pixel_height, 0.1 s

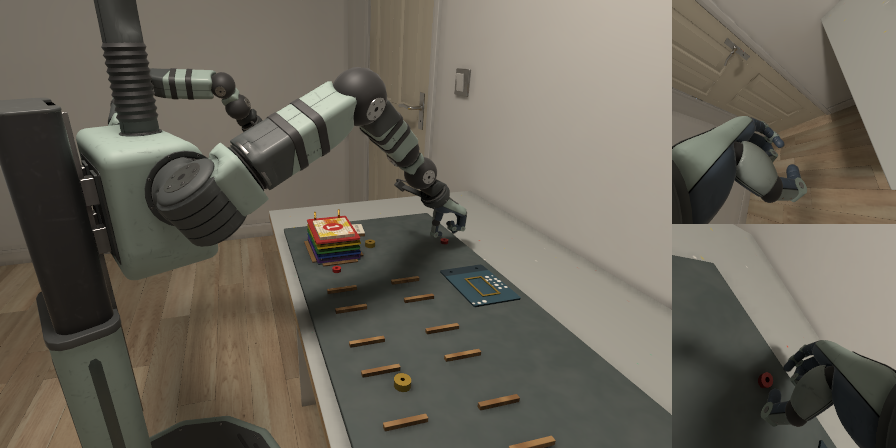R 262 435 943, 0 100 1, 92 -1 40, 18, tips 14 18 90, 14 60 91, 5 37 63, -8 34 56. L -206 334 1302, 0 100 0, -68 0 -73, 17, tips 14 -19 90, 14 -60 91, 6 -36 63, -8 -34 56. Base. Camera 469, -1 39 92, 100 2 0

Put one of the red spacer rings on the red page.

R446235034500500500501t500500500i500500500m500499500r500500500 L271160135500500500501t500500500i500500500m500500500r500500500 B500500500
